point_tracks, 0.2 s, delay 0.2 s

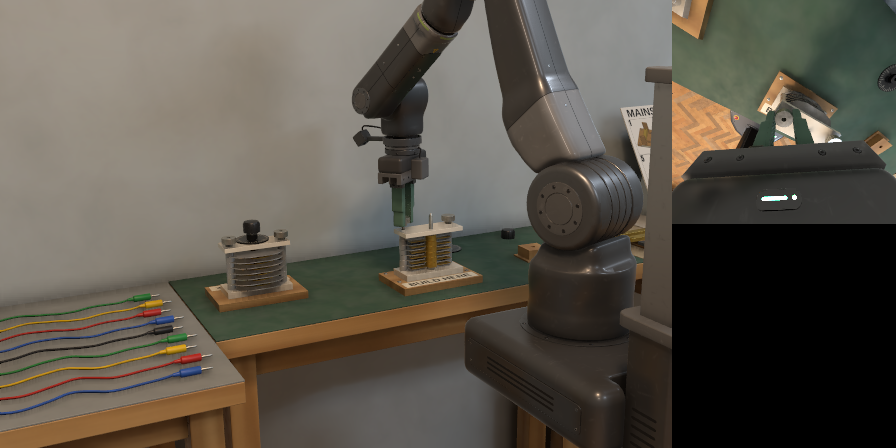R 124 -11 1521, 3 97 24, 49 -23 84, 24. Base. Camera 494, -3 -97 -25
0: (401.5, 152.5, 1.492)
1: (397.4, 219.7, 1.503)
2: (407.4, 214.4, 1.540)
base: (0.000, 0.000, 0.000)

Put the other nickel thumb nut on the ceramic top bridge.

0: (401.4, 153.0, 1.494)
1: (404.8, 218.6, 1.514)
2: (399.9, 216.3, 1.532)
